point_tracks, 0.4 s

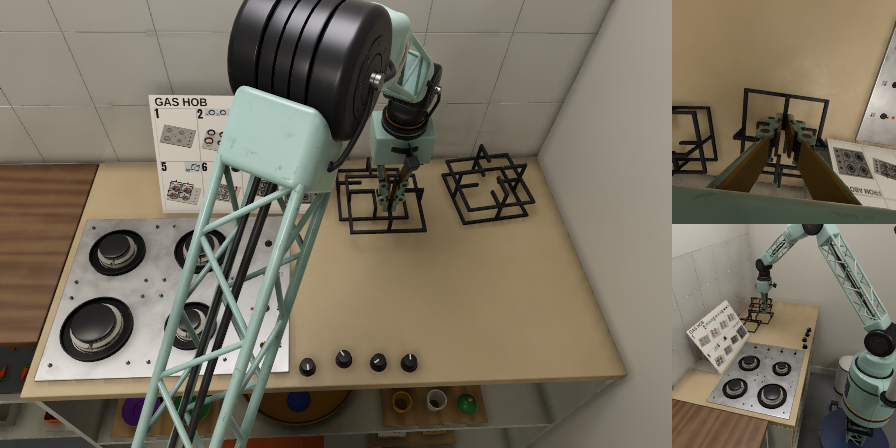R 124 -55 1153, -3 59 81, -100 3 -7, 7. Camera 1005, 3 -61 -79
0: (395.0, 164.5, 1.056)
1: (393.8, 199.5, 1.154)
2: (382.5, 199.9, 1.152)

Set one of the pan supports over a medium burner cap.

0: (355.9, 187.1, 1.009)
1: (356.8, 222.7, 1.105)
2: (347.9, 222.9, 1.104)
